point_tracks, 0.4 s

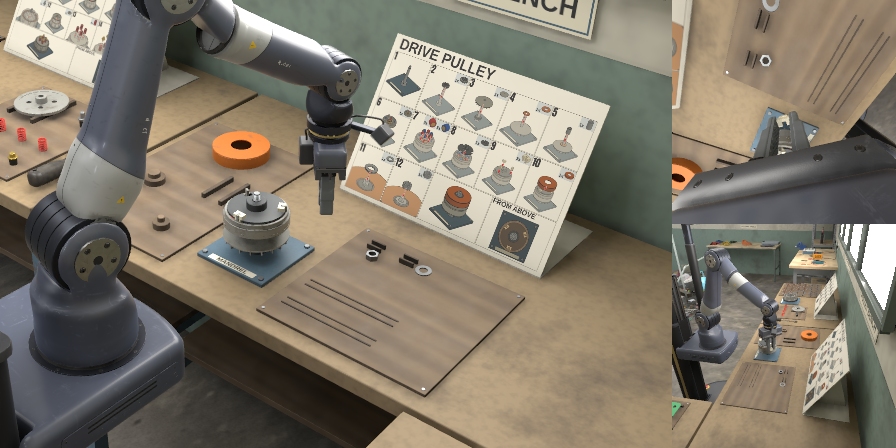R -16 -34 1677, -4 84 54, 8 54 -84, 17. Base. Camera 1000, 5 -84 -54
0: (327.9, 134.8, 1.613)
1: (324.0, 195.5, 1.693)
2: (325.7, 207.9, 1.662)
base: (0.000, 0.000, 0.000)

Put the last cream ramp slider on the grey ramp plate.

0: (274.0, 103.2, 1.631)
1: (279.4, 167.4, 1.706)
2: (265.2, 173.8, 1.686)
